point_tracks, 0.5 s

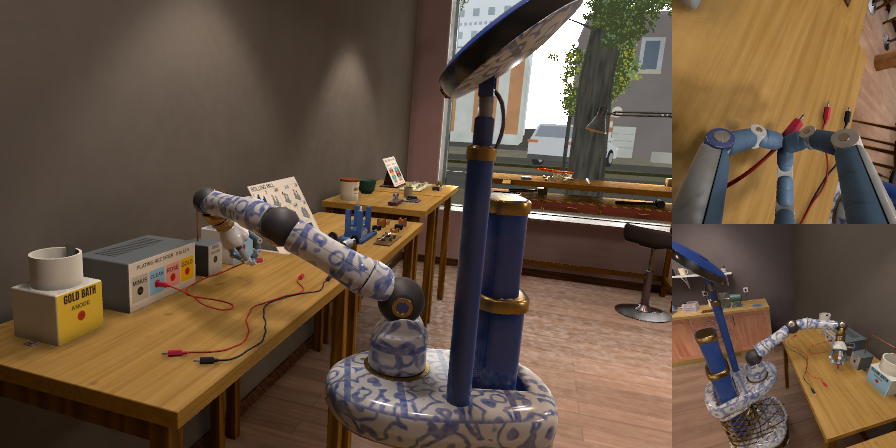R -252 113 1656, 45 71 54, 86 -19 -48, 2, tips 0 -10 132, 6 4 129, -8 6 133. Base. Camera 1374, 4 -98 -20
0: (231.2, 232.4, 1.592)
1: (250.1, 260.5, 1.662)
2: (255.8, 259.4, 1.651)
3: (0.000, -0.010, 0.132)
4: (0.006, 0.004, 0.129)
5: (-0.008, 0.006, 0.133)
base: (0.000, 0.000, 0.000)

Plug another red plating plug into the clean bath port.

0: (240.1, 228.4, 1.606)
1: (252.7, 254.4, 1.691)
2: (258.7, 252.8, 1.688)
3: (0.000, -0.007, 0.131)
4: (0.007, 0.004, 0.130)
5: (-0.005, 0.003, 0.130)
